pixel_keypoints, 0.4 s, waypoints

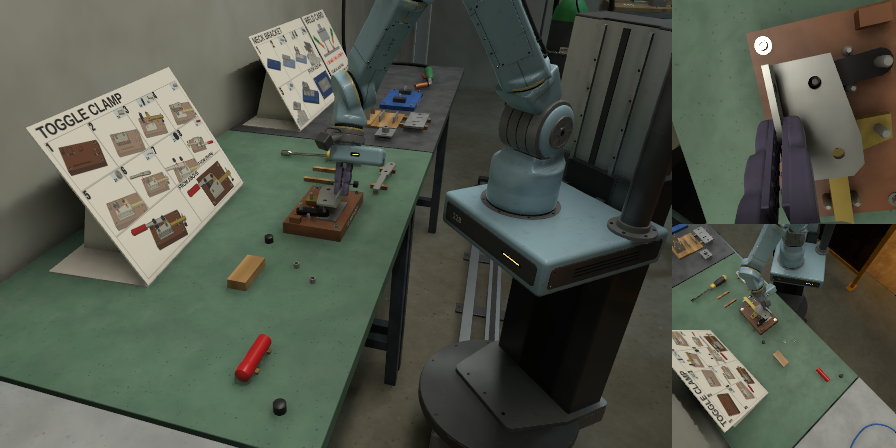R 10 -70 1018, -13 99 10, -96 -15 25, 3. Base. Camera 1363, 1 -87 -49

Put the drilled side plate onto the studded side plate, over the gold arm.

R510362504507452505499451503 B500500500
